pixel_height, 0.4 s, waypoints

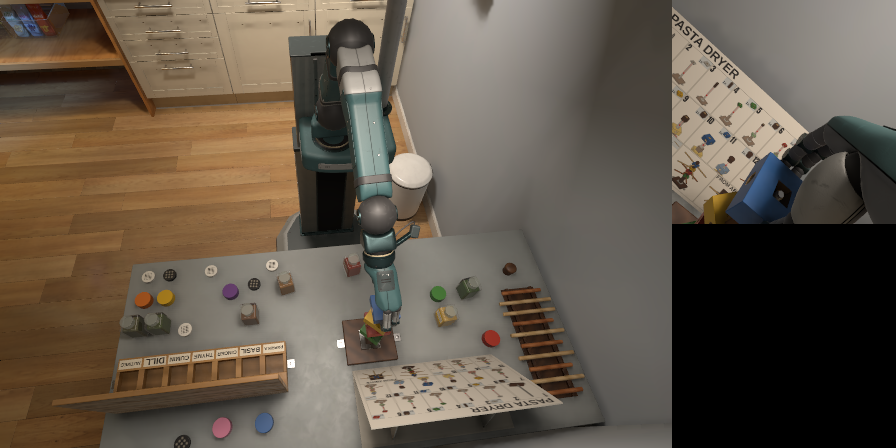R 135 788 250, 4 100 -5, 13 -6 -99, 51, tips 15 12 124, 21 78 125, 4 79 125. Base. Camera 1115, 3 86 51, 100 -3 0

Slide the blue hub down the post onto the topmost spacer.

R384308323500499501485t501514499i499492499m500495499 B500500500
